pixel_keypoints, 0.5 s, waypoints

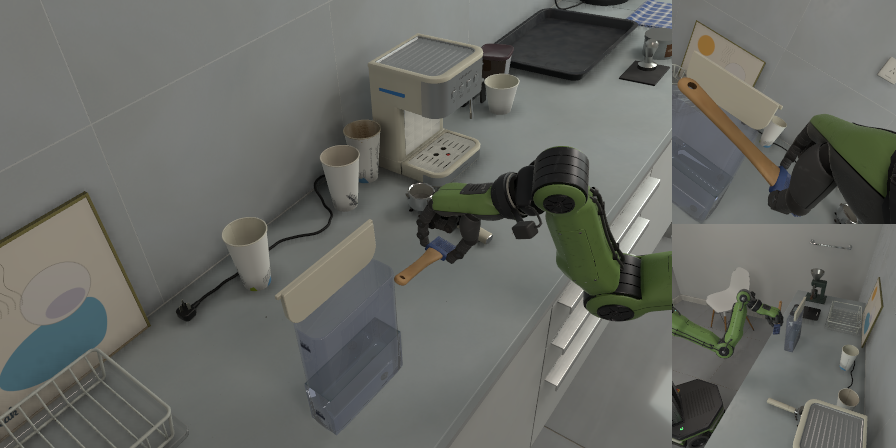R 155 35 937, -20 70 68, -81 -52 29, 20, tips 14 22 125, 15 67 125, 7 45 62, -10 43 56. Camera 868, -11 -78 -62

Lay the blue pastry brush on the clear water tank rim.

R590412460566528433553515434t501523494i504478492m500500500r500500500
